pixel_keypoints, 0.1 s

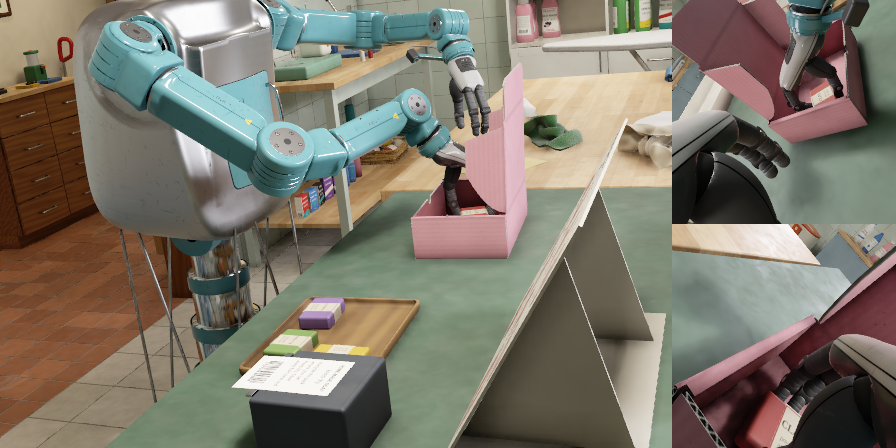R 253 -27 1604, 13 95 29, 99 -10 -11, 42, tips 15 17 124, 22 74 125, 4 74 125. L 270 -199 1770, 13 95 29, -27 -25 93, 73, tips 15 -3 125, 21 -91 125, 4 -91 125. Base. Camera 501, -13 -95 -29

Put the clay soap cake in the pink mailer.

R631386501623482500649478501t502527493i499482496m500490497 L626264500623347498640357502t500499500i500500500m500500500 B500500500
